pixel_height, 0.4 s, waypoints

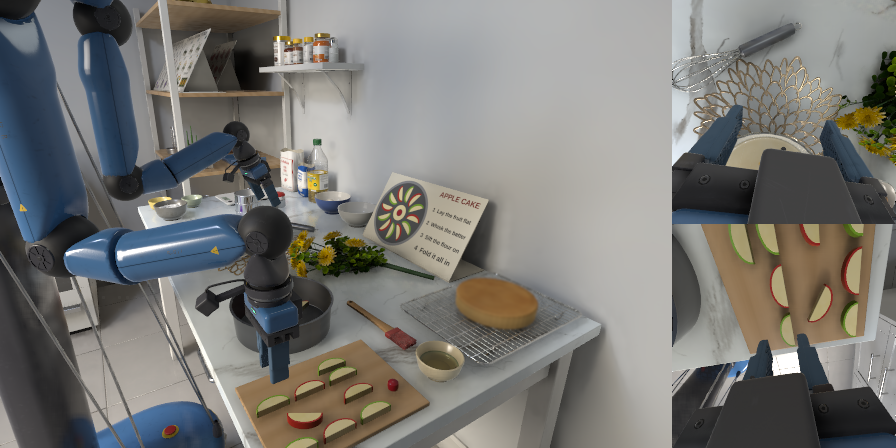R -97 417 509, 0 100 1, 52 1 -86, 32. L -217 346 1208, 31 92 23, 61 0 -79, 94. Base. Camera 502, 0 34 94, 100 0 0

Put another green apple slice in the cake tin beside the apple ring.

R275390038499500499500 L267198156
